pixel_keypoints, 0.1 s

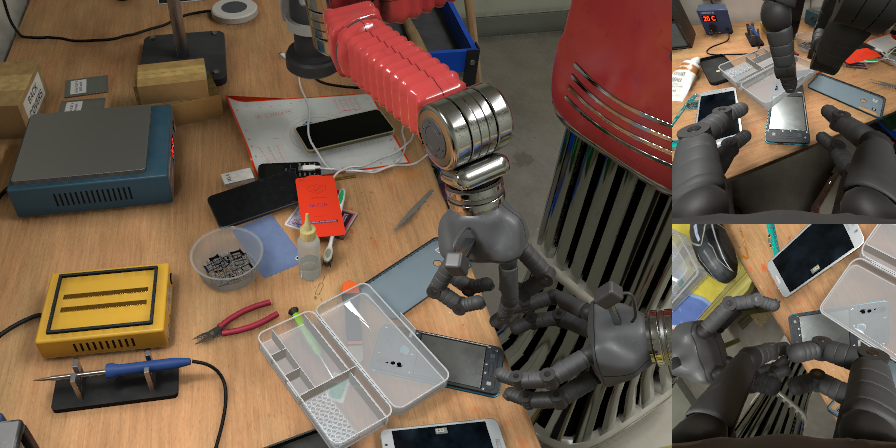R 184 107 792, 23 87 44, -87 -2 50, 0, tips 0 0 147, 18 11 108, -18 11 108, -18 -11 108. L 211 149 814, -87 17 47, 25 -67 70, 81, tips 18 49 147, 18 -48 147, -18 -48 147, -18 49 147. Camera 1452, -1 -73 -69

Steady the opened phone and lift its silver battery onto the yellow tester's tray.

R643502500i500500500m500500500r500500500 L767692533666644525658748524t500501500i500500500m500500500r500500500
